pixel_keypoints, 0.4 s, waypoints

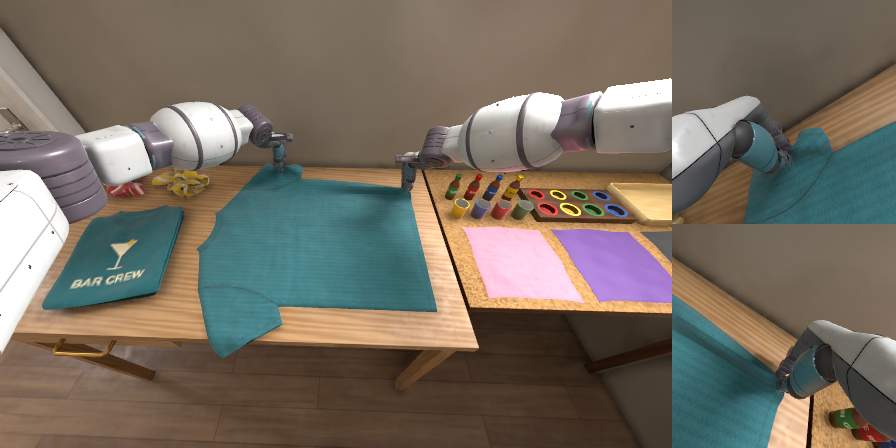R 256 -141 890, 1 66 75, 4 -75 66, 0, tips 20 46 154, 29 63 155, 5 59 154. L -209 -220 937, 0 66 75, -4 75 -66, 0, tips 21 -47 154, 31 -64 155, 6 -62 153. Base. Head 0 49. Camera 1426, 0 -66 -75

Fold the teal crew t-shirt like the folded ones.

R578399488570443493570438493t505534485i500478490m502490495 L438367476443414482444408481t504467486i498524489m501508496 B500500500
